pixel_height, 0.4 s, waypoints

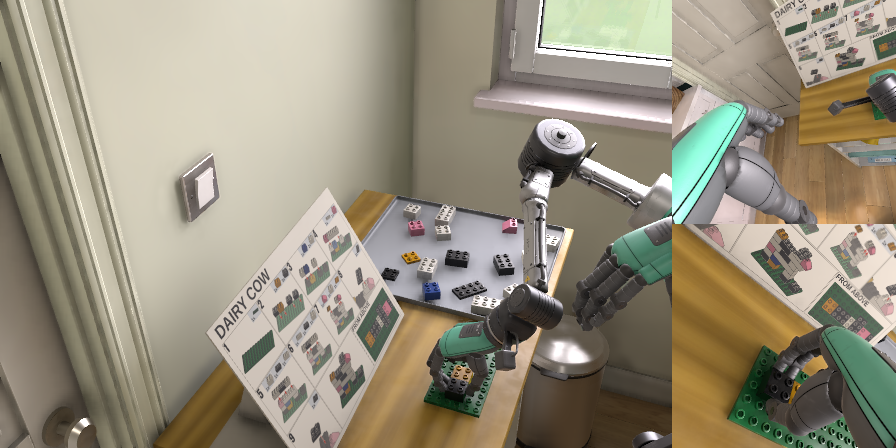R 163 883 852, -1 100 2, -91 -2 42, 27, tips 15 25 124, 24 67 125, 6 68 124, -10 43 56, -22 42 51. L 330 563 663, 0 100 0, 100 0 2, 96, tips 15 12 123, 21 -106 124, 4 -106 125, -13 -107 122, -28 -104 102. Base. Camera 909, -2 54 84, 100 5 0

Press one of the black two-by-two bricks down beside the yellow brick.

R454372046500499500508t500495500i501505500m500505500r500500500l501500500 L629305346 B500500500
